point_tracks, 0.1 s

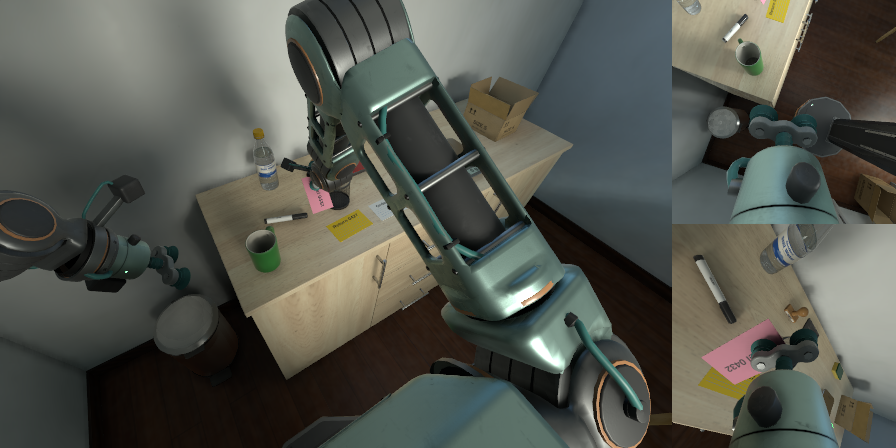R -57 -131 784, -26 -12 96, -5 -99 -13, 0. L -242 65 441, 37 28 89, 62 64 -46, 40. Camera 693, 0 -65 -76
0: (323.7, 172.4, 0.669)
1: (314.0, 178.3, 0.786)
2: (313.6, 170.8, 0.783)
10: (86.0, 250.3, 0.335)
11: (182.7, 280.4, 0.427)
12: (168.3, 252.5, 0.455)

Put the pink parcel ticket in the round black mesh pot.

0: (331.2, 168.0, 0.670)
1: (318.8, 167.7, 0.783)
2: (318.9, 160.1, 0.778)
10: (85.8, 250.6, 0.335)
11: (182.5, 280.6, 0.427)
12: (168.1, 252.7, 0.455)
